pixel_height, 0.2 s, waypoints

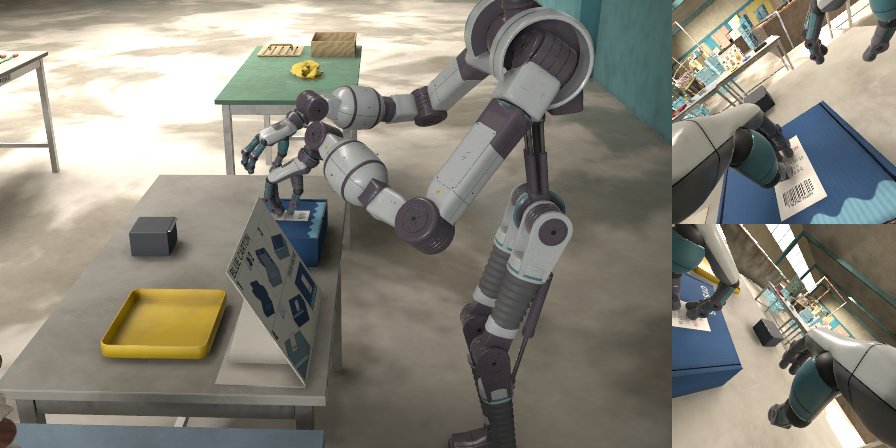R -240 784 2312, -37 93 2, -76 -29 -58, 66, tips 22 15 153, 34 101 155, 9 101 154. L -155 837 2098, -1 100 0, 100 1 -8, 8, tips 21 -44 153, 34 -72 155, 9 -73 154. Base. Camera 942, 0 39 92, 100 1 0

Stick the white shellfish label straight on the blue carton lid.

R261167157500499500501t500500500i501500500m500500500 L286197138500500500520t500511500i500486500m500490500 B500500501
